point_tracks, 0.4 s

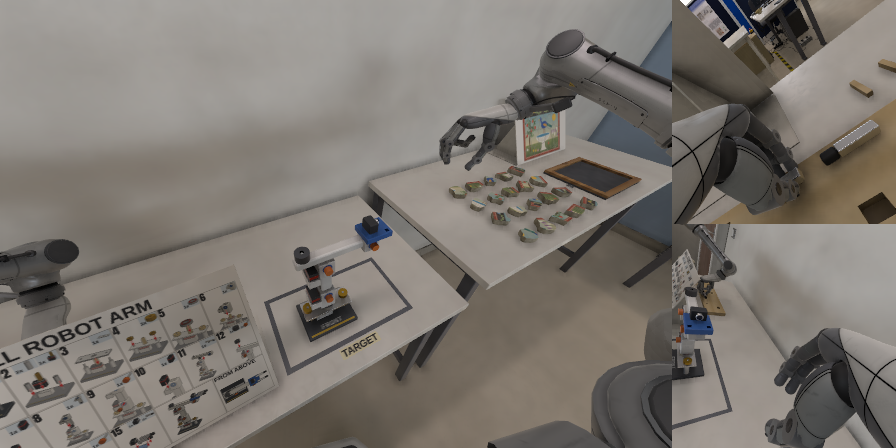R 308 -157 604, -23 82 53, -93 -34 12, 38, tips 14 23 134, 25 78 135, 7 77 136, -11 43 72. L -597 305 545, 2 78 63, -45 -55 70, 7, tips 17 -38 134, 25 -61 135, 6 -61 135, -11 -43 69. Base. Camera 631, 0 -75 -66
0: (484.3, 109.2, 0.541)
1: (469.1, 163.9, 0.600)
2: (446.2, 156.7, 0.607)
3: (0.014, 0.023, 0.134)
4: (0.025, 0.078, 0.135)
5: (0.007, 0.077, 0.136)
6: (-0.011, 0.043, 0.072)
10: (27.9, 331.3, 0.470)
11: (73.0, 352.2, 0.554)
12: (69.3, 363.4, 0.536)
13: (0.017, -0.038, 0.134)
14: (0.025, -0.061, 0.135)
15: (0.006, -0.061, 0.135)
16: (-0.011, -0.043, 0.069)
base: (0.000, 0.000, 0.000)

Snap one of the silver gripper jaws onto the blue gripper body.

0: (484.6, 109.1, 0.540)
1: (469.4, 163.8, 0.600)
2: (446.4, 156.6, 0.606)
5: (0.007, 0.078, 0.136)
6: (-0.011, 0.043, 0.071)
10: (13.5, 324.0, 0.449)
11: (62.1, 348.3, 0.531)
12: (59.0, 356.8, 0.517)
13: (0.018, -0.057, 0.127)
14: (0.024, -0.051, 0.131)
15: (0.006, -0.051, 0.131)
16: (-0.011, -0.044, 0.064)
